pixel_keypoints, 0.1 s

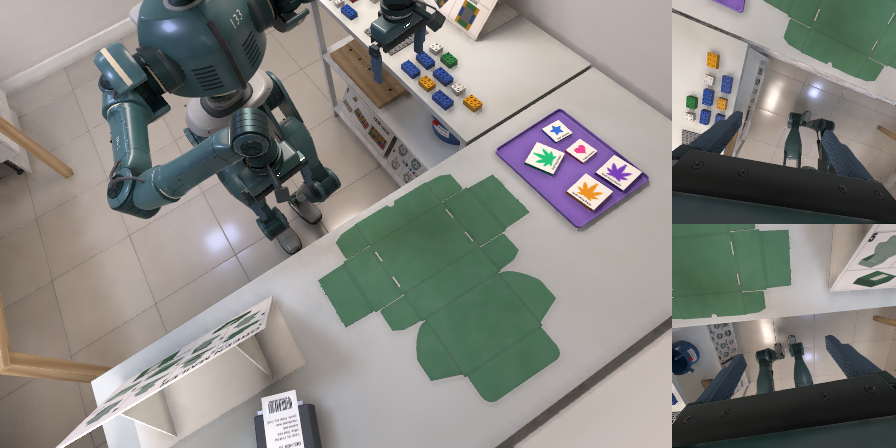R -107 -57 815, 14 43 89, -77 62 -17, 110. L 140 -360 874, 14 43 89, -77 62 -17, 110. Base. Camera 1765, -14 -43 -89

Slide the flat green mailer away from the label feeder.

R431409500 L561185500 B520533484
